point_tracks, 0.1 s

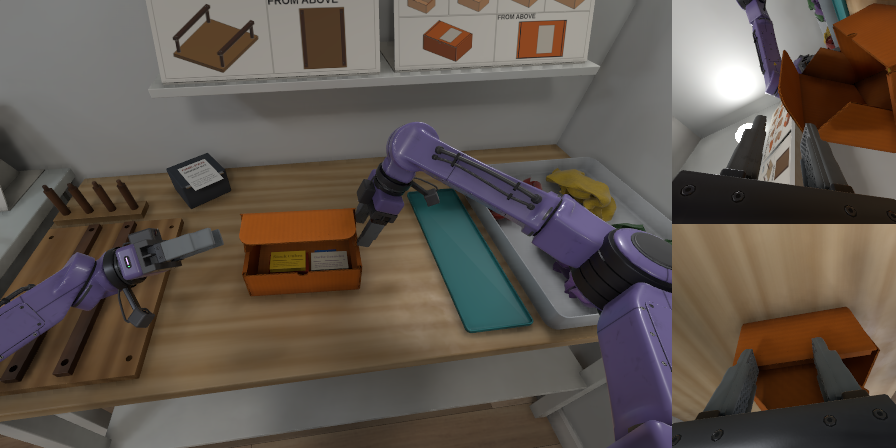R 55 10 675, -35 67 65, 9 72 -69, 58. L -208 24 525, 94 -32 8, -7 6 100, 38. Base. Head -7 46. Camera 1398, 0 -70 -71
0: (387.1, 185.4, 0.597)
1: (358.5, 215.1, 0.702)
2: (363.9, 241.8, 0.648)
10: (136.5, 262.2, 0.515)
11: (214.3, 238.1, 0.554)
12: (202.7, 237.5, 0.496)
base: (0.000, 0.000, 0.000)
head: (-0.122, 0.798)

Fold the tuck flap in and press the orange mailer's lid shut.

0: (386.2, 187.4, 0.602)
1: (358.4, 217.0, 0.707)
2: (363.8, 243.5, 0.652)
10: (125.6, 258.1, 0.506)
11: (205.5, 234.0, 0.544)
12: (192.5, 232.9, 0.487)
head: (-0.124, 0.798)
